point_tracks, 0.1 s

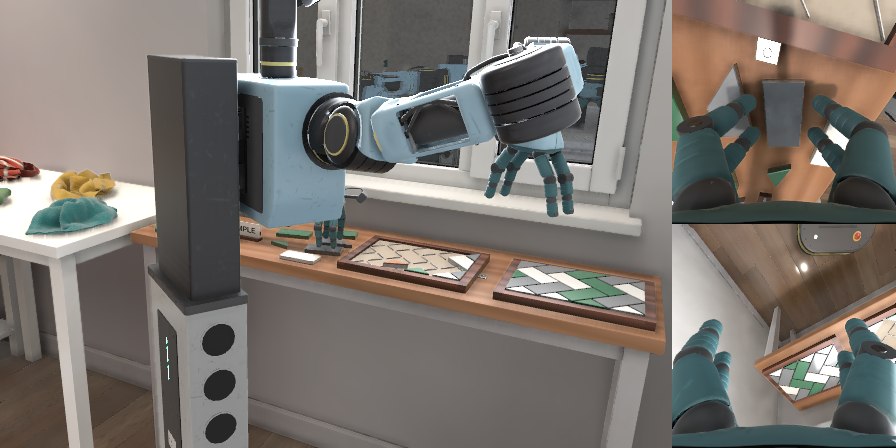R 316 -43 997, -3 96 28, -53 -25 81, 112, tips 19 -66 131, 19 66 131, -19 66 131, -19 -66 131. L -16 35 1529, -3 96 28, -23 27 -94, 52, tips 19 34 131, 19 -34 131, -19 -34 131, -19 34 131. Base. Camera 506, 3 -96 -28
0: (535.6, 123.9, 0.963)
1: (559.7, 206.4, 0.943)
2: (496.7, 188.7, 1.050)
3: (0.019, -0.066, 0.131)
4: (0.019, 0.066, 0.131)
5: (-0.019, 0.066, 0.131)
6: (-0.019, -0.066, 0.131)
10: (330.1, 190.8, 1.496)
11: (325.4, 241.2, 1.496)
12: (332.1, 232.9, 1.563)
13: (0.019, 0.034, 0.131)
14: (0.019, -0.034, 0.131)
15: (-0.019, -0.034, 0.131)
16: (-0.019, 0.034, 0.131)
base: (0.000, 0.000, 0.000)

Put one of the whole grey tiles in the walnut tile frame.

0: (535.7, 124.0, 0.963)
1: (559.8, 206.4, 0.943)
2: (496.8, 188.8, 1.050)
10: (329.9, 196.8, 1.501)
11: (325.2, 247.0, 1.501)
12: (332.0, 238.5, 1.568)
15: (-0.019, -0.033, 0.131)
16: (-0.019, 0.033, 0.131)
